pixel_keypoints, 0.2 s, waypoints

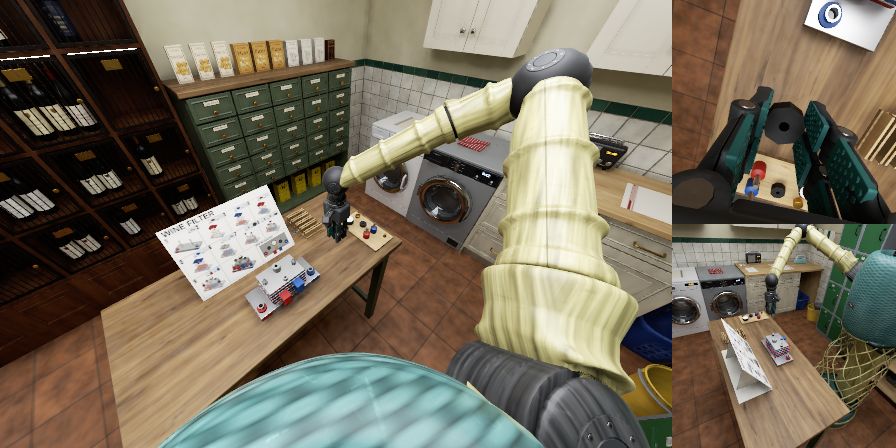R 3 34 841, 1 71 70, -72 -49 50, 30. Base. Camera 813, 0 -71 -70

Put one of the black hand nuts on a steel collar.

R486485473492523485482518467 B500500500
